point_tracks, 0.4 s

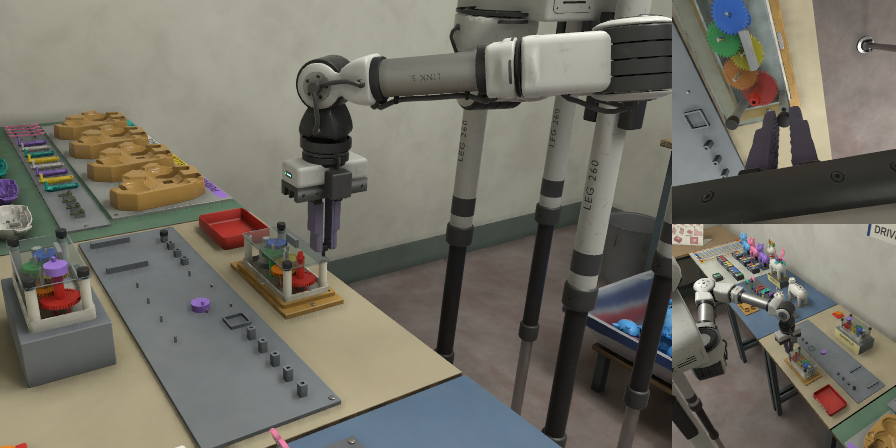R -18 24 926, -3 93 37, 85 -17 49, 12. Base. Camera 457, 3 -93 -38
0: (324.4, 158.5, 0.882)
1: (312.5, 241.9, 0.918)
2: (332.1, 237.7, 0.934)
base: (0.000, 0.000, 0.000)

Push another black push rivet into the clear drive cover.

0: (324.2, 167.6, 0.886)
1: (316.0, 249.4, 0.926)
2: (328.3, 246.7, 0.936)
